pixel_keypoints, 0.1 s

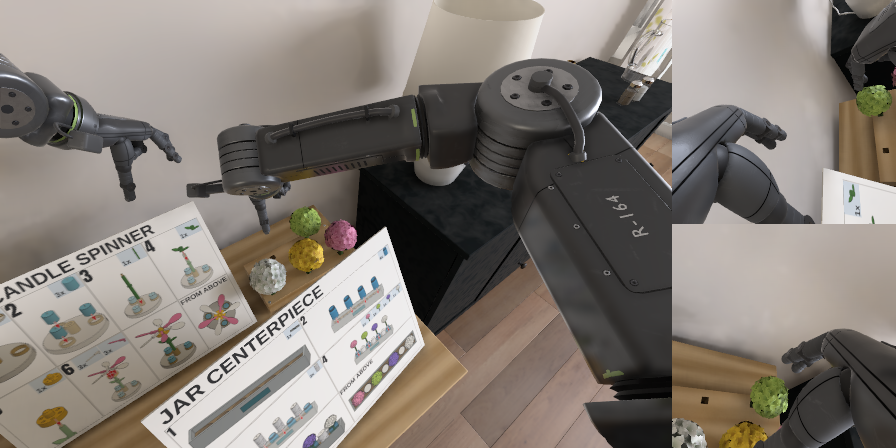R -124 -30 564, 0 66 76, -9 -75 65, 81, tips 13 -10 103, 20 88 105, 5 88 105, -8 34 55, -18 33 50. L -284 -78 483, 0 65 76, -33 72 -62, 81, tips 12 10 104, 20 -87 105, 5 -88 106, -8 -34 55, -18 -33 50. Base. Head -6 49. Camera 675, 0 -66 -76

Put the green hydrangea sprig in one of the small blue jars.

R429396560436503553443446548t500500500i500500500m500501500r500500500l500500500 L275314499t500500500i500500500m501500500r500500500l500500500 B500500500 E501500
